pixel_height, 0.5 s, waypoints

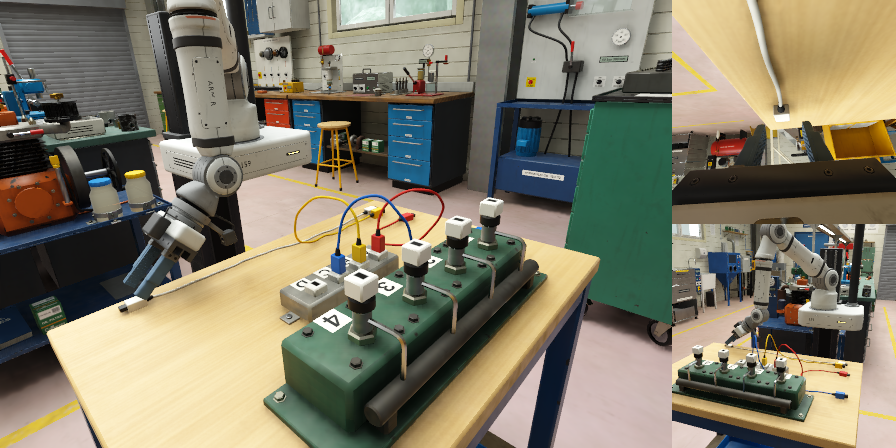R -337 318 556, -55 66 -51, 68 0 -73, 46. Base. Camera 357, -2 38 93, 100 5 0

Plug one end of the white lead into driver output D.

R137287034500500500488 B500500500
